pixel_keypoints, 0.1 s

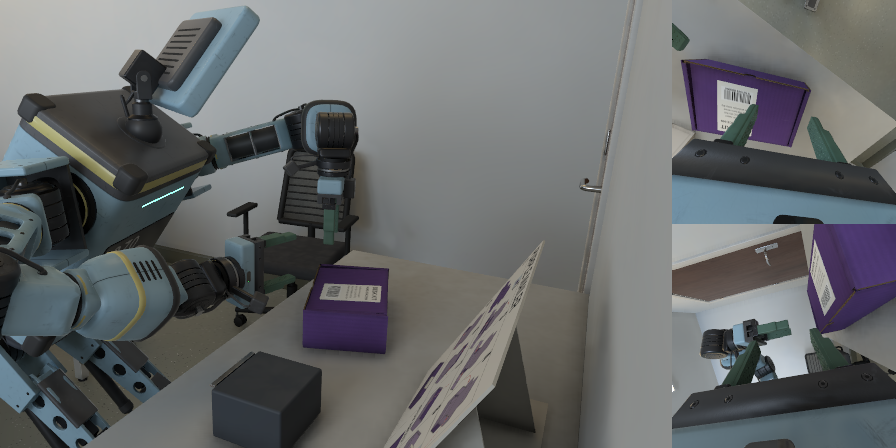R -87 62 997, 69 -18 70, -4 96 29, 70. L -10 17 1137, -3 96 29, 10 -29 95, 70. Base. Camera 510, 4 -96 -29

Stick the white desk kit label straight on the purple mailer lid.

R396568477450506483450578483 L498414513497489512494508513 B500500500
